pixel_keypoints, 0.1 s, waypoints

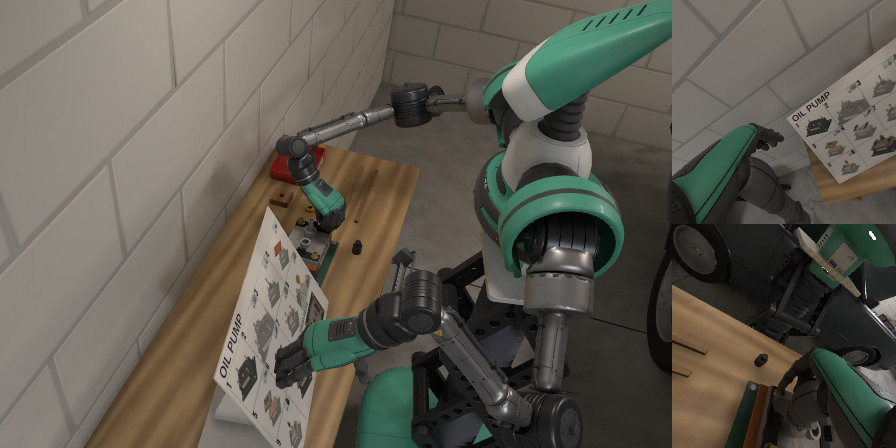R -22 2 1561, -11 74 67, 88 38 -28, 0, tips 16 37 123, 16 61 124, 7 44 72, -10 40 64, -22 39 58. L -17 216 943, -11 74 67, 99 14 0, 96, tips 15 12 123, 21 -106 124, 4 -106 125, -13 -107 122, -28 -104 102. Base. Camera 1132, 11 -74 -67

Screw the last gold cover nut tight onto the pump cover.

R495442500487498499492502500t501512495i502488497m500500498r500500497l501500497 L496639500527726500449709500 B500500500
